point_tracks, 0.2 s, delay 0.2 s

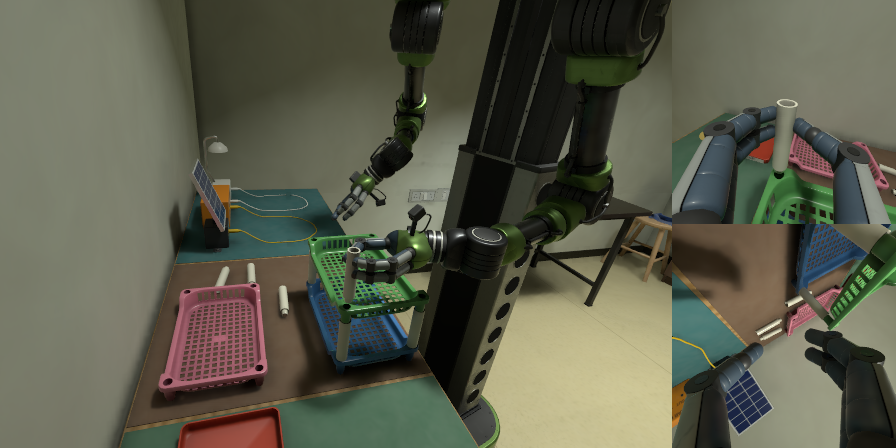R 11 -28 955, -60 73 -31, 36 -10 -93, 45, tips 0 -32 145, 12 31 147, -12 31 147. L 33 64 554, -87 18 -46, -50 -40 77, 14, tips 0 17 144, 12 -14 146, -12 -15 146. Base. Camera 538, 7 -90 -42
0: (363.2, 183.9, 0.992)
1: (334.6, 214.7, 0.985)
2: (343.1, 211.9, 0.924)
3: (0.000, -0.032, 0.145)
4: (0.012, 0.031, 0.147)
5: (-0.012, 0.031, 0.147)
10: (410.3, 246.1, 0.610)
11: (349.4, 256.9, 0.567)
12: (360.6, 267.1, 0.541)
13: (0.000, 0.017, 0.144)
14: (0.012, -0.014, 0.146)
15: (-0.012, -0.015, 0.146)
base: (0.000, 0.000, 0.000)

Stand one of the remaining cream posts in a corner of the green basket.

0: (363.2, 183.8, 0.992)
1: (334.7, 214.7, 0.985)
2: (343.2, 211.8, 0.924)
10: (409.1, 249.7, 0.612)
11: (350.4, 263.2, 0.565)
12: (357.0, 269.3, 0.549)
13: (0.000, -0.005, 0.134)
14: (0.012, 0.006, 0.137)
15: (-0.012, 0.005, 0.137)
